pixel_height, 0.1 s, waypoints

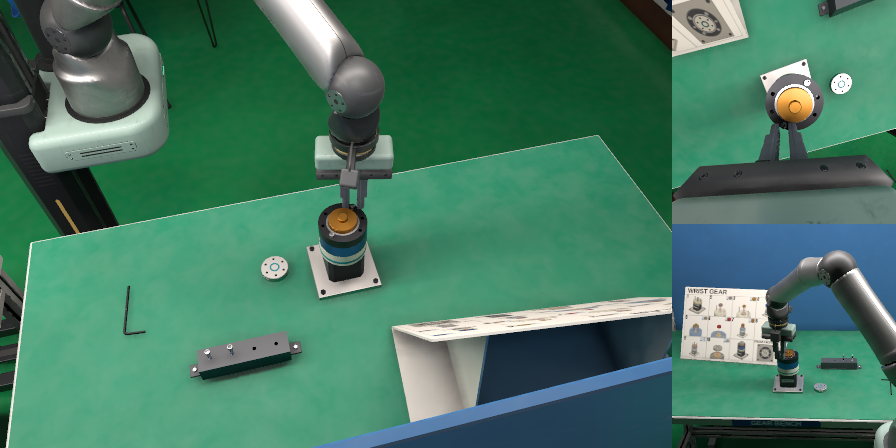R 17 681 573, 0 100 0, -100 0 0, 12. Camera 827, -1 79 61, 100 2 0

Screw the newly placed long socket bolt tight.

R352199145500493500488
